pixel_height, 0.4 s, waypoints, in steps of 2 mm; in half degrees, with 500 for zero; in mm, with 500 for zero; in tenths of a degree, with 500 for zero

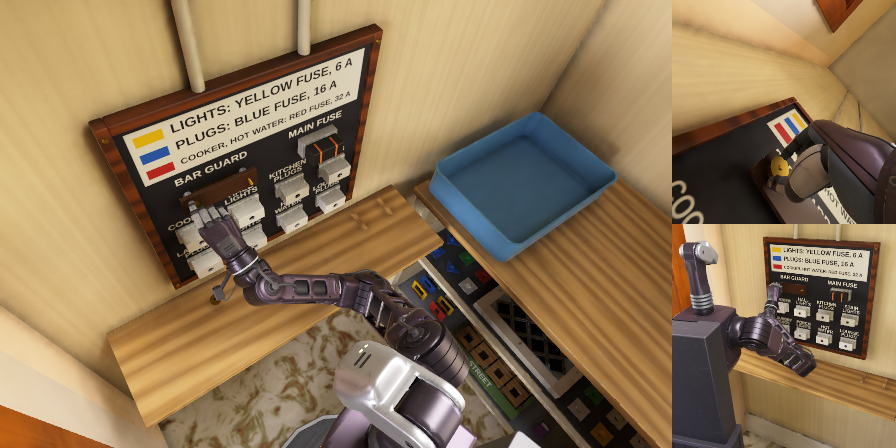R -210 711 490, -57 0 82, -24 -96 -16, 11, tips 12 23 104, 13 55 105, 6 38 53, -9 36 47, -18 36 42. Base. Camera 1906, 7 83 55, 100 -8 0

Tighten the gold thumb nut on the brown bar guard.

R197211598500500501513t500487499i500512500m500499502r500500501l500500501 B500500500
